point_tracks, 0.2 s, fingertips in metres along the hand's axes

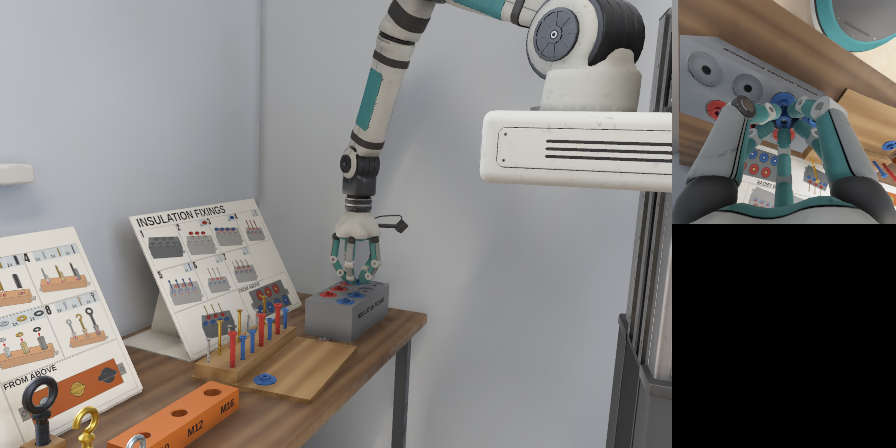R 43 118 1261, -4 99 15, -80 6 -60, 22, tips 0 -19 145, 20 -7 146, 12 17 146, -9 13 144, -21 -7 146. Base. Camera 432, 3 -99 -15
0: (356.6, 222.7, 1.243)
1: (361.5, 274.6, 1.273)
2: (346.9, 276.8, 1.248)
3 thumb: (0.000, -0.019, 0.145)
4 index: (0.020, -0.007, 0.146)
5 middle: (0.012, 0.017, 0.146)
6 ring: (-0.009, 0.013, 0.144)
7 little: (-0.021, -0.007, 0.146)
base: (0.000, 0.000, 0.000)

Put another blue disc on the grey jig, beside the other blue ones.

0: (364.9, 221.0, 1.279)
1: (367.2, 271.8, 1.306)
2: (358.2, 273.2, 1.290)
3 thumb: (0.000, -0.018, 0.145)
4 index: (0.015, -0.005, 0.143)
5 middle: (0.008, 0.012, 0.144)
6 ring: (-0.009, 0.013, 0.143)
7 little: (-0.014, -0.005, 0.143)
base: (0.000, 0.000, 0.001)
